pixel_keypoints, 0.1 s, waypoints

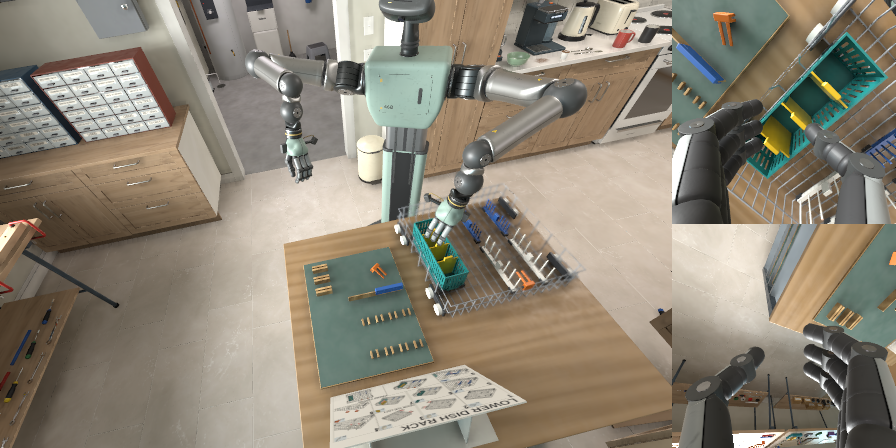R -146 -185 1138, 2 84 54, 67 39 -63, 41, tips 0 -30 145, 23 28 146, 0 28 147, -23 28 147. L 351 31 1026, -11 65 75, 62 -54 57, 44, tips 0 31 145, 23 -30 146, 0 -30 146, -23 -30 147. Base. Camera 1014, -10 -66 -75

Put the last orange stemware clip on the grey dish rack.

R459380499456422502467430496t500500500i500499500m500500500r500500500 L616476500605503503597521497t500500500i500500500m500500500r500500500 B503490477
